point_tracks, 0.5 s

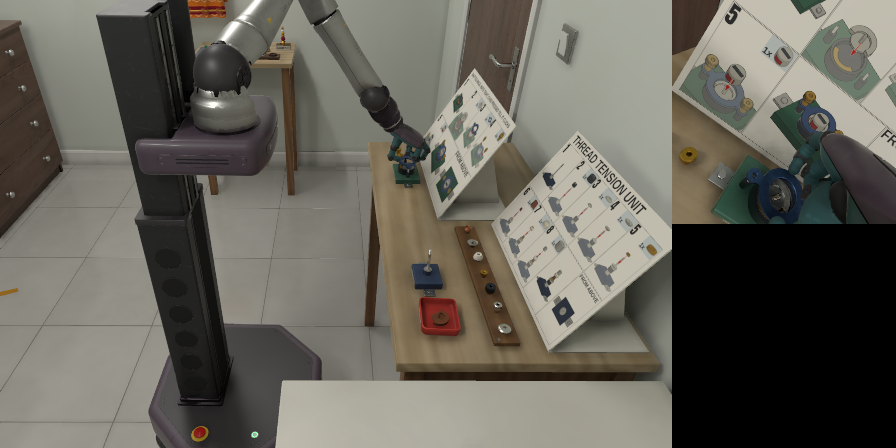R 208 -180 1496, -4 80 60, 100 1 5, 29, tips 16 17 107, 16 78 108, 7 45 63, -10 43 56, -22 42 51. Base. Camera 1563, 1 -82 -57
0: (411.2, 124.1, 1.424)
1: (397.8, 161.5, 1.495)
2: (414.4, 161.7, 1.497)
3: (0.016, 0.017, 0.107)
4: (0.016, 0.078, 0.108)
5: (0.007, 0.045, 0.063)
6: (-0.010, 0.043, 0.056)
7: (-0.022, 0.042, 0.051)
base: (0.000, 0.000, 0.000)

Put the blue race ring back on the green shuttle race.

0: (410.7, 128.0, 1.431)
1: (399.8, 165.0, 1.503)
2: (411.2, 165.2, 1.504)
3: (0.016, 0.025, 0.105)
4: (0.017, 0.068, 0.106)
6: (-0.010, 0.042, 0.057)
7: (-0.021, 0.042, 0.051)
